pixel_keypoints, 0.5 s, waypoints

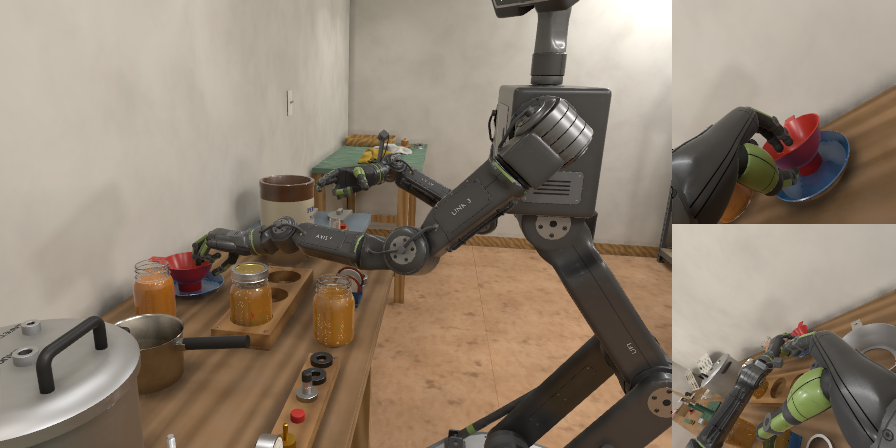R 17 -96 1331, -19 42 -89, -98 -5 18, 96, tips 15 -12 123, 24 105 124, 6 106 125, -10 40 71, -22 38 65. L -298 96 1226, -57 72 39, 79 61 4, 28, tips 15 -25 125, 24 -69 125, 6 -69 125, -10 -40 66, -22 -39 60. Base. Camera 500, 1 -96 -27

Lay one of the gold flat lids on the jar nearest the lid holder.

R513419500523443502488441499t500517502i500484501m500485500r500501495l501501494 L404490490388557491369535490t500501500i500500500m500500500r500500499l500500500 B500500500
